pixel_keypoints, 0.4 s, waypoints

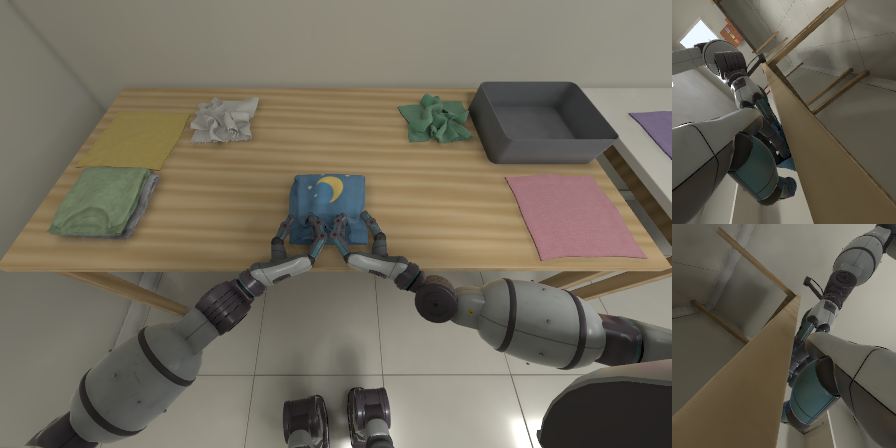R 47 -9 630, -23 -89 40, -97 21 -9, 35, tips 21 30 153, 30 85 154, 6 86 154. L -85 -2 627, 15 -90 41, -99 -14 5, 34, tips 22 -30 153, 30 -85 154, 6 -85 155. Base. Head -6 60. Camera 1383, 0 -50 -86

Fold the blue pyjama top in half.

R533565498528493498510499499t500500500i500500500m501500500 L454569499t500500500i500500500m500500500 B500500500
